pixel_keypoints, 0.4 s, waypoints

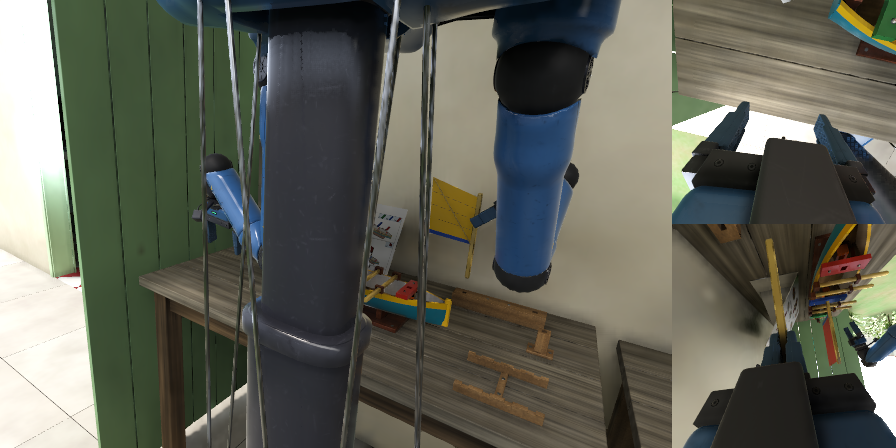R 381 -8 1042, -67 47 58, -55 21 -81, 11. L -309 53 1077, -5 86 51, 85 30 -43, 94. Base. Camera 529, 7 -96 -26

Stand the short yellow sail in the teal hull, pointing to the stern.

R636453440596489436593491443 L385470500 B500500500
